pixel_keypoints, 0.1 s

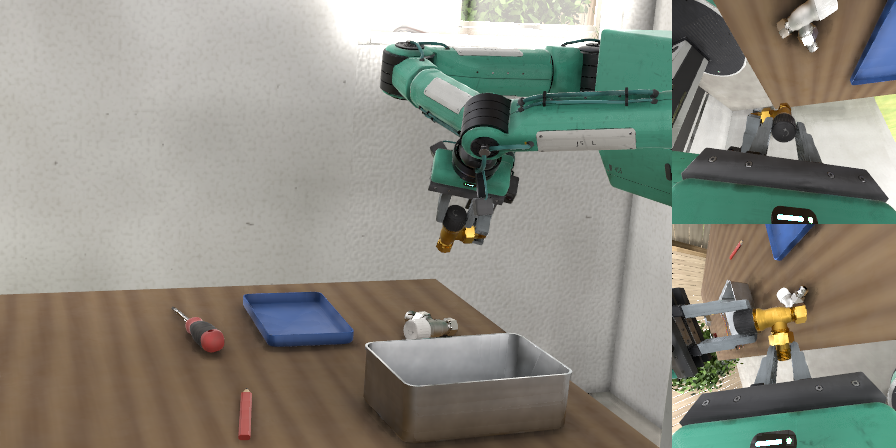R 226 12 1760, -22 82 -53, -15 51 85, 20. L 183 -13 1713, -13 59 80, -98 -20 -1, 33. Camera 558, 6 -97 -24

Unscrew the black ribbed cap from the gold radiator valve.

R653420500643505505640514496 L636411499613487497624482501
